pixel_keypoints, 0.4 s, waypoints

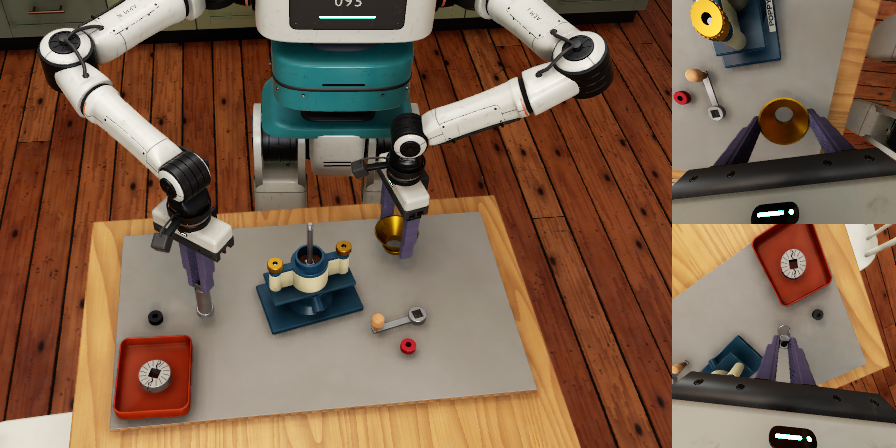R -237 100 1394, -3 66 75, -86 -41 32, 17. L 117 20 1548, -3 66 75, -35 -71 61, 84. Base. Camera 1254, 3 -66 -75

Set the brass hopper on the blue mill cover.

R358516500369586501361579498 L530403407517448413536503413 B500500500
